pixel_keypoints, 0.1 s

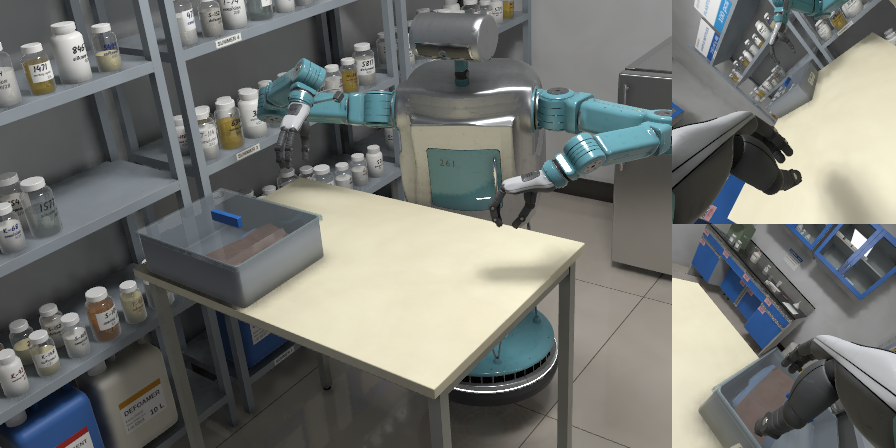R -99 -160 1945, 2 96 28, -46 26 -85, 79, tips 15 -1 125, 21 94 125, 4 94 125. L 385 -8 1758, -19 87 46, 98 21 1, 22, tips 15 -28 125, 21 -65 125, 4 -66 125. Base. Camera 953, -12 -89 -44

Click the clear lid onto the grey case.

R464328501474396499456406502t500500500i500500500m500500500 L686422500678496500663492500t500500500i500500500m500500500
